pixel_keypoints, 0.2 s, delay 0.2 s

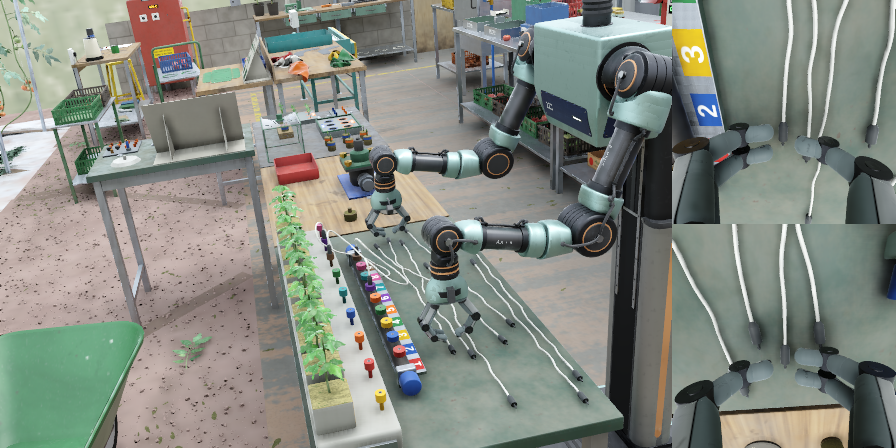R 155 29 1940, 11 87 47, -98 16 -7, 20, tips 0 -19 129, 12 18 131, -12 18 130. L 246 244 1417, 13 94 32, 98 -16 7, 20, tips 0 19 129, 12 -18 130, -12 -18 130. Base. Camera 843, -12 -91 -40

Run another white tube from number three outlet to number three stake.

R549459500t500500500i500500500m500500500 L607606505623677506602683505t500500500i500500500m500500500 B500500500
